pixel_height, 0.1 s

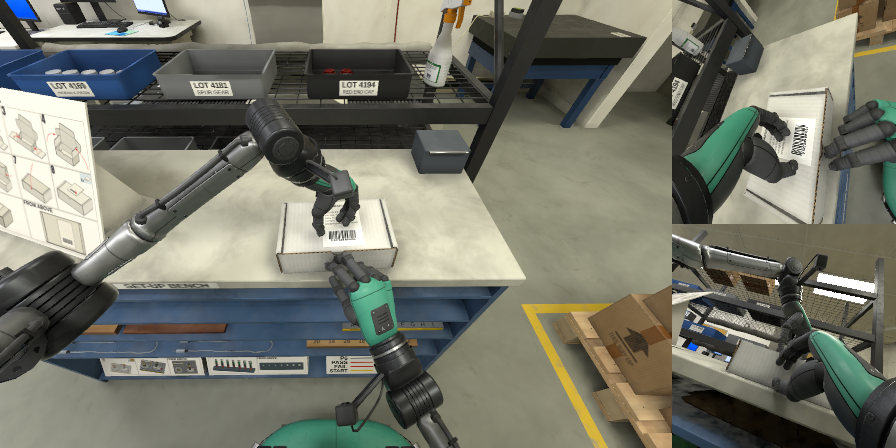R -3 411 253, -52 31 79, -1 -94 35, 19, tips 15 30 124, 23 63 126, 6 65 126, -10 40 66, -21 39 60. L -6 360 330, -11 99 -8, -73 -14 -67, 39, tips 15 -20 124, 24 -74 125, 6 -73 125, -10 -40 66, -21 -40 59. Base. Head 0 42. Camera 643, 0 74 67, 100 0 0

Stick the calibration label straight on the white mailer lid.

R334272232500500500502t500501500i500500501m500505501r500501500l500500500 L332232280500500500499t500500500i500502500m500499501r500500500l500500500 B500500500 E501500
